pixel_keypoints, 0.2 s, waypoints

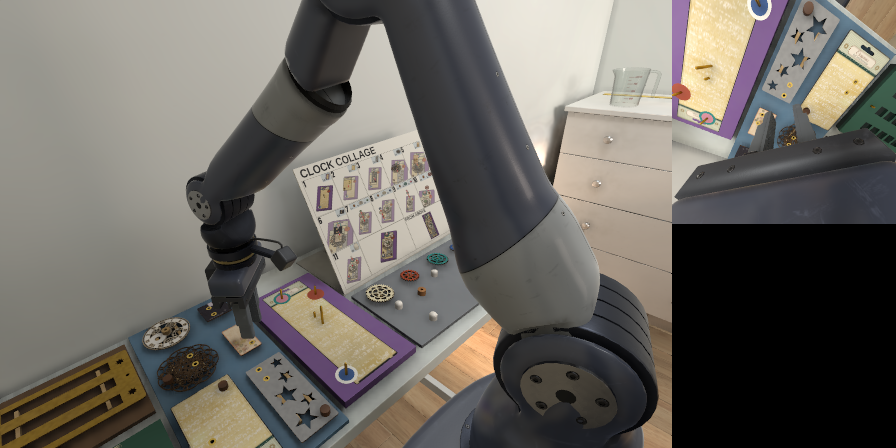R -137 158 613, 8 89 46, -9 46 -88, 28. Base. Camera 537, -7 -89 -46

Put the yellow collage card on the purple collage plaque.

R368622507387692506383727507 B500500500
